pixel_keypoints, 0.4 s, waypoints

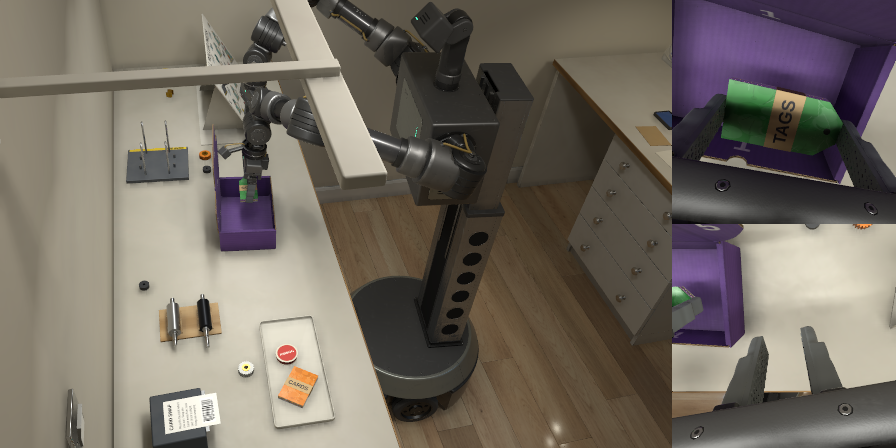R -261 -304 1948, -19 79 58, -38 -61 70, 31. L -254 -108 1880, -20 73 66, -16 -69 71, 95. Base. Camera 1341, 7 -72 -69

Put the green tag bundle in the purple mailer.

R418294500 L417425529411455526412490530 B500500500
